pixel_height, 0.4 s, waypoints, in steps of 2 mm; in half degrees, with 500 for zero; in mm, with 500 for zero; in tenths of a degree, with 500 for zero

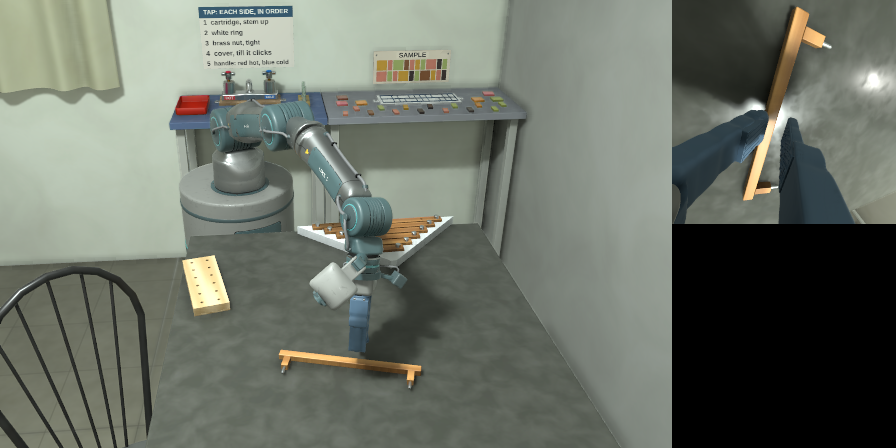R 43 778 985, -6 94 -34, -16 -34 -93, 19. Base. Camera 1584, 0 46 89, 100 0 0

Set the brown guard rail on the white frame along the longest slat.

R358362382 B500500500
